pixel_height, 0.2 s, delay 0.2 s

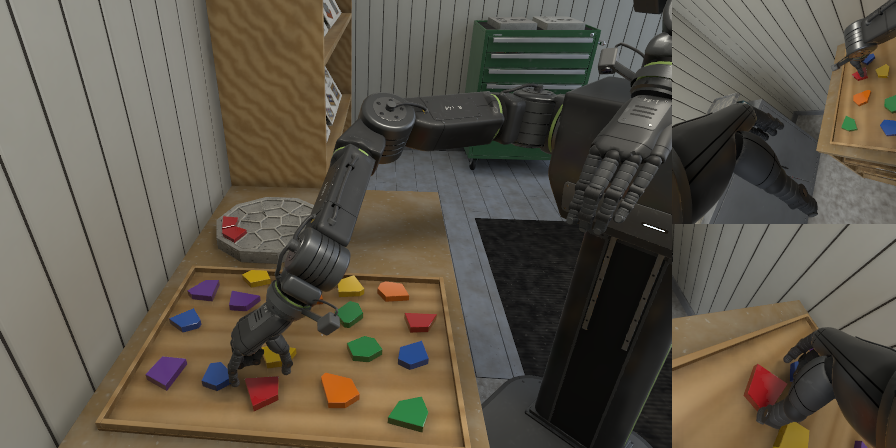R -118 535 475, 0 100 0, -96 1 -29, 42, tips 13 2 105, 12 76 106, 5 36 62, -9 34 55, -18 32 50. L 289 245 456, 0 100 0, 76 0 65, 81, tips 13 10 103, 18 -89 104, 3 -90 105, -11 -90 102, -24 -88 86. Base. Camera 586, -1 51 86, 100 1 0

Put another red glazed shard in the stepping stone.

R261385026500499500493t500505500i501495500m500500500r500500499l500500499 L598202341 B500500500
